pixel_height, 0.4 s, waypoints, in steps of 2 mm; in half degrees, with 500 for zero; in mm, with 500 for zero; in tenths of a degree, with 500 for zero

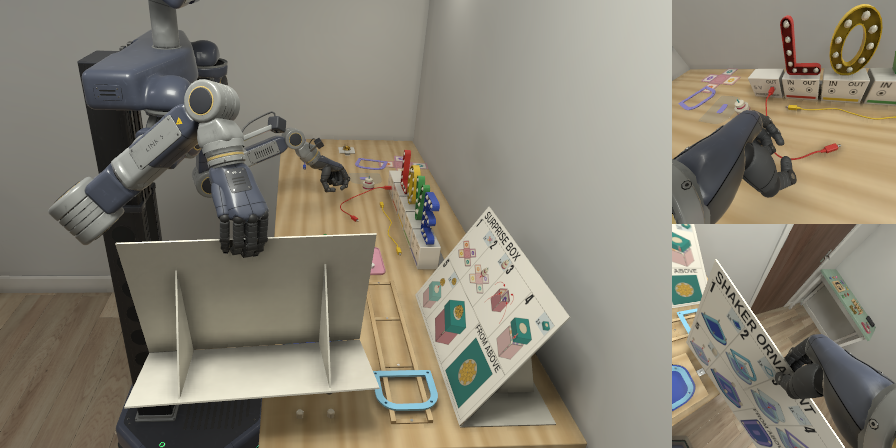R -126 449 745, -6 99 10, 51 11 -85, 0, tips 18 47 122, 20 59 126, 3 53 125, -12 48 119, -28 54 110. L 38 742 1600, 27 89 -37, -80 0 -60, 9, tips 17 -29 106, 18 -64 108, 7 -44 74, -10 -40 66, -22 -39 59. Base. Camera 1667, 2 47 88, 100 -4 0

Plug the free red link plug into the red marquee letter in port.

R249238612499500500500t493529482i499472486m501490495r501497498l501499500 L337191462499500500501t500500500i500500500m500500500r500500499l500500500 B500500500
